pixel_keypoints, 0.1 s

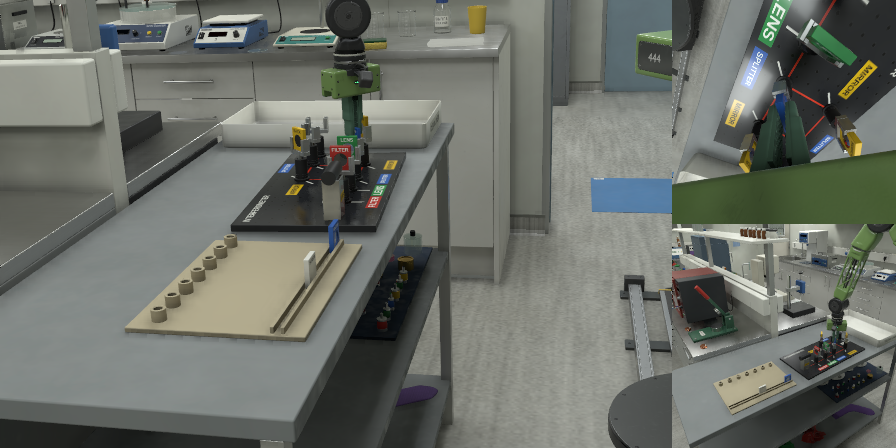R 35 -172 1897, 5 95 32, -82 22 -53, 7. Base. Camera 546, -6 -95 -32

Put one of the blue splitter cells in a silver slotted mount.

R514280500525367502508372498 B500500500
